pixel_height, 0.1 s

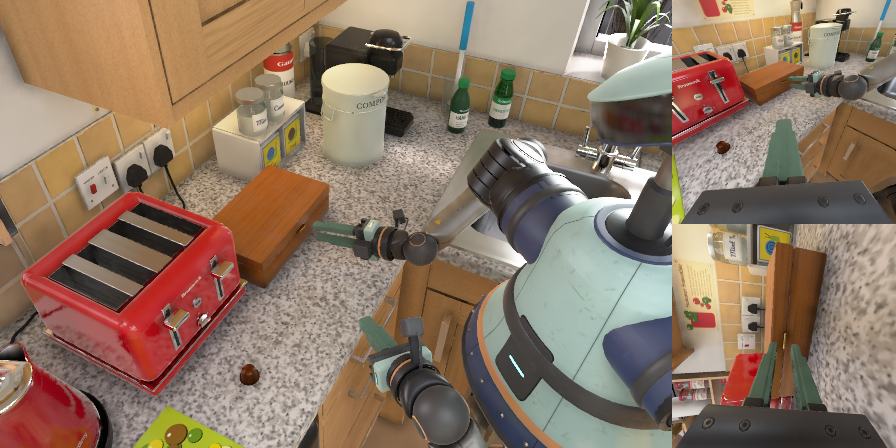R -29 784 841, -87 21 44, 19 98 -10, 20. L 54 688 520, -33 37 87, 93 0 36, 0. Camera 853, 0 67 74, 100 -1 0

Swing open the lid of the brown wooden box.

R310230060506500510500 L367324165500500500501
